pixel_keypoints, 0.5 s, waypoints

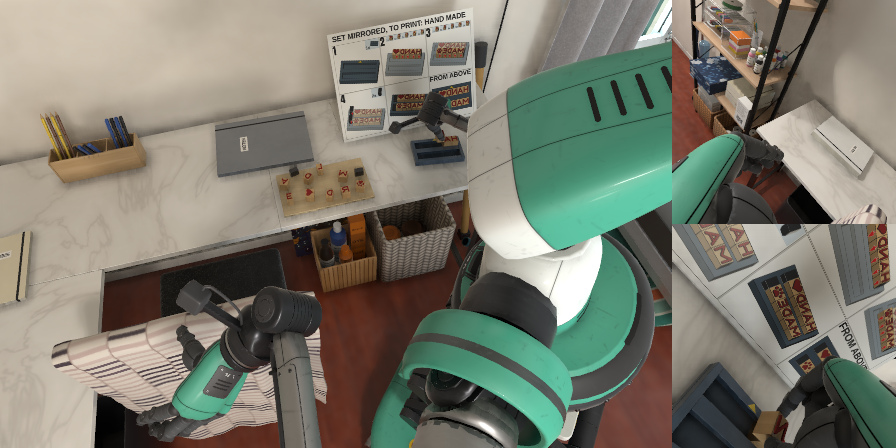R 291 -256 1287, 46 48 75, -10 -81 58, 10, tips 15 29 124, 16 63 125, 7 45 62, -10 42 56, -22 41 51. L -226 202 612, -69 8 72, 27 -90 35, 96, tips 15 12 123, 21 -106 124, 4 -106 125, -13 -107 122, -28 -104 102. Base. Camera 981, -5 -58 -81

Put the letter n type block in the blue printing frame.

R587327515601373515600366510t501511497i501490497m500500501r500500500l500500500 L374749500 B500500501
